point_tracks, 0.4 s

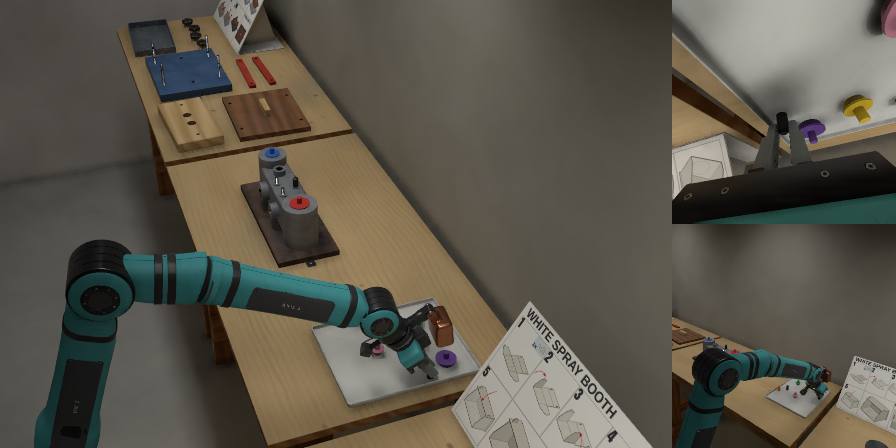R 208 317 1810, 55 61 57, -19 -57 80, 15. Camera 2167, 0 -81 -58
0: (401.6, 338.2, 1.742)
1: (431.5, 372.7, 1.796)
2: (427.1, 361.4, 1.824)

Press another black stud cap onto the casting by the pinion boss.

0: (391.2, 303.2, 1.737)
1: (420.6, 336.3, 1.798)
2: (418.0, 330.2, 1.814)
